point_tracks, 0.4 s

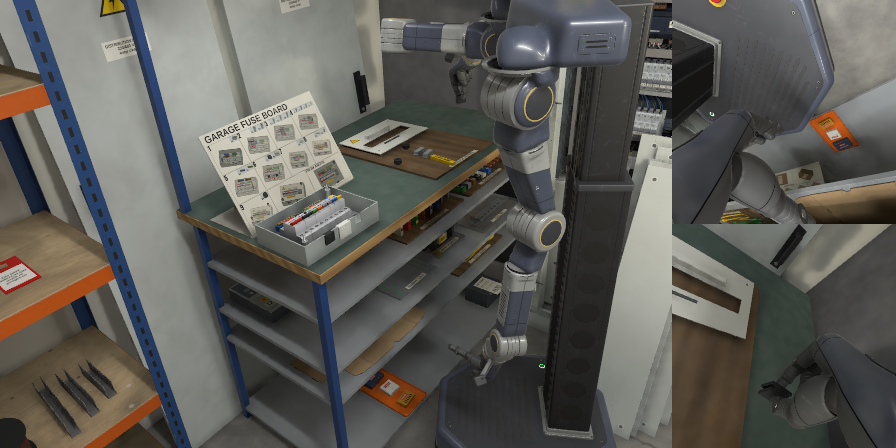R 412 -428 1842, 20 83 53, -41 -42 81, 2, tips 15 34 125, 16 57 126, 6 44 65, -10 41 59, -22 41 53. L 344 371 1503, -54 2 84, -58 -73 -36, 96, tips 15 12 123, 21 -106 124, 4 -106 125, -13 -107 122, -28 -104 102. Base. Camera 1616, -10 -86 -50
0: (456.7, 58.1, 1.779)
1: (461.6, 94.5, 1.834)
2: (457.7, 93.0, 1.851)
3: (0.015, 0.034, 0.125)
4: (0.016, 0.057, 0.126)
5: (0.006, 0.044, 0.065)
6: (-0.010, 0.041, 0.059)
7: (-0.022, 0.041, 0.053)
10: (497.6, 369.7, 1.403)
11: (451.6, 346.7, 1.482)
12: (473.1, 374.1, 1.524)
13: (0.015, 0.012, 0.123)
14: (0.021, -0.106, 0.124)
15: (0.004, -0.106, 0.125)
16: (-0.013, -0.107, 0.122)
17: (-0.028, -0.104, 0.102)
base: (0.000, 0.000, 0.000)

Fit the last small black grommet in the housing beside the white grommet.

0: (456.9, 28.7, 1.734)
1: (461.6, 66.9, 1.789)
2: (457.9, 65.7, 1.805)
3: (0.016, 0.043, 0.122)
4: (0.017, 0.048, 0.123)
5: (0.006, 0.045, 0.065)
6: (-0.010, 0.042, 0.058)
7: (-0.021, 0.041, 0.052)
10: (497.6, 369.7, 1.403)
11: (451.6, 346.8, 1.482)
12: (473.1, 374.2, 1.524)
